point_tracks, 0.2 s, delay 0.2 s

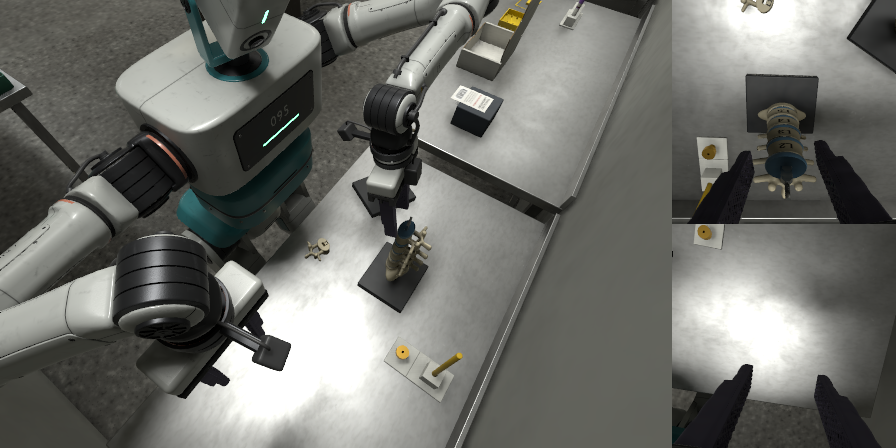R -134 177 483, -3 51 86, -56 71 -44, 62. L 123 -14 708, 18 58 79, 41 -78 48, 61. Base. Camera 873, 2 -51 -86
0: (213.4, 330.1, 0.380)
1: (256.9, 326.9, 0.501)
2: (216.0, 378.8, 0.465)
10: (393.1, 174.9, 0.613)
11: (402.4, 200.9, 0.727)
12: (389.1, 231.9, 0.689)
base: (0.000, 0.000, 0.000)

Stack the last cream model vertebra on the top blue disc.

0: (213.6, 329.9, 0.380)
1: (257.0, 326.7, 0.501)
2: (216.2, 378.6, 0.465)
10: (357.4, 194.2, 0.694)
11: (359.7, 208.3, 0.819)
12: (361.0, 242.7, 0.773)
